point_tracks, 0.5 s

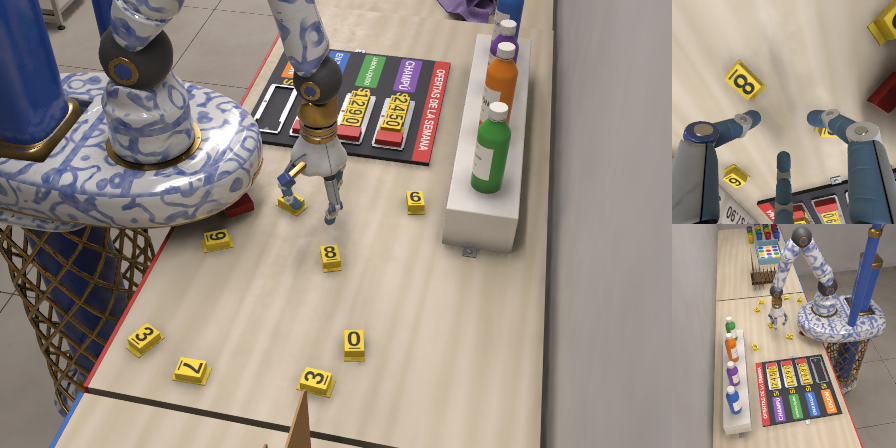R -28 -35 1323, 0 72 69, -44 -62 65, 60, tips 0 -38 146, 33 19 146, -33 19 146. Base. Camera 945, 0 -73 -68
0: (317.8, 147.2, 1.240)
1: (328.9, 216.8, 1.297)
2: (308.7, 188.5, 1.349)
3: (0.000, -0.038, 0.146)
4: (0.033, 0.019, 0.146)
5: (-0.033, 0.019, 0.146)
base: (0.000, 0.000, 0.000)

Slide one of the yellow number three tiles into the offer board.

0: (298.6, 205.8, 1.137)
1: (317.9, 275.6, 1.199)
2: (284.0, 249.0, 1.241)
4: (0.033, 0.020, 0.146)
5: (-0.034, 0.019, 0.146)
